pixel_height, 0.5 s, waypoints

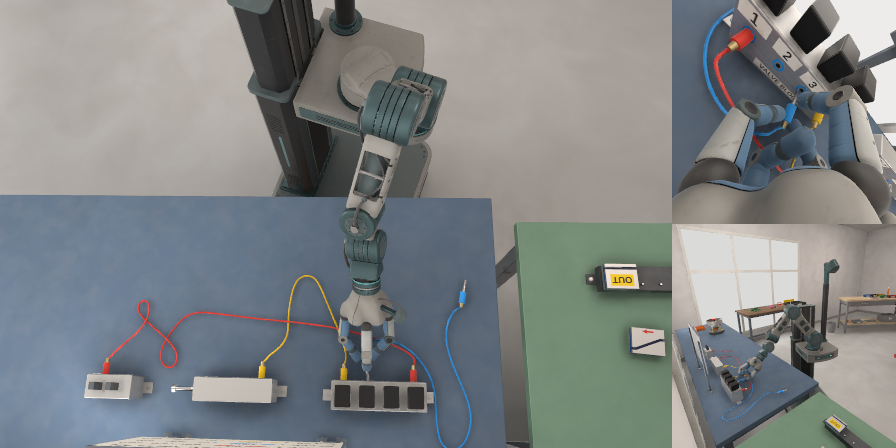R 6 1254 98, -1 62 -78, -100 1 1, 11, tips 0 -11 156, 37 0 158, 0 19 160, 24 0 99. Base. Camera 1292, -5 95 30, 100 5 0

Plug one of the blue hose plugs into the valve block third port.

R366356042500501501496t500501499i500500500m500497499r500500501
